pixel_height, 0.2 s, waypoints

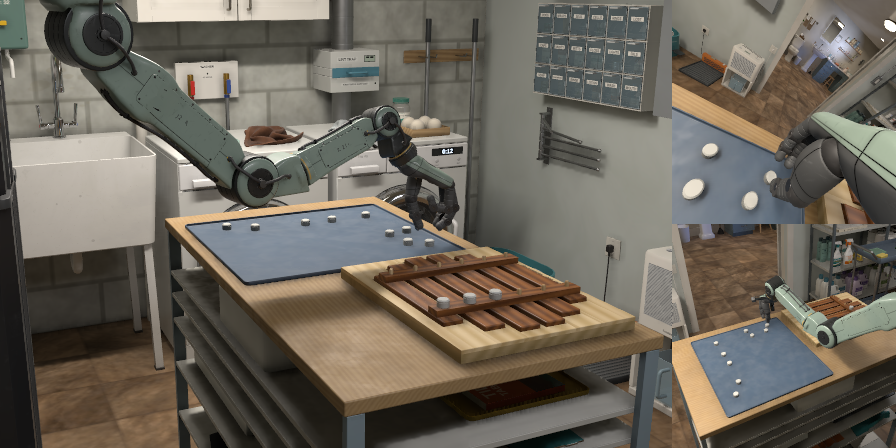R 211 508 1858, 0 100 -1, 98 0 21, 26, tips 19 34 149, 31 79 150, 9 78 150, -13 49 80. Base. Camera 568, 0 27 96, 100 0 0

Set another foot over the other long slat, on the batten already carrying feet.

R428224052501500500499t500500500i500500500m500500500r500500500 B500500500
